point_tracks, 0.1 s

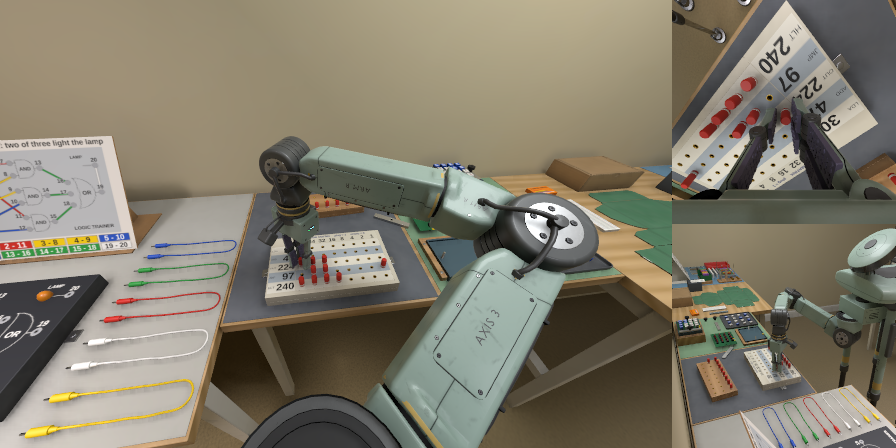R -82 85 534, 0 77 64, -79 -39 47, 18. Base. Head -8 40. Camera 460, 0 -77 -64
0: (294.8, 219.3, 0.457)
1: (306.7, 262.3, 0.525)
2: (295.0, 254.9, 0.543)
base: (0.000, 0.000, 0.000)
head: (-0.142, 0.694)

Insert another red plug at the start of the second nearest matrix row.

0: (294.3, 218.1, 0.455)
1: (307.2, 262.0, 0.521)
2: (293.8, 253.4, 0.542)
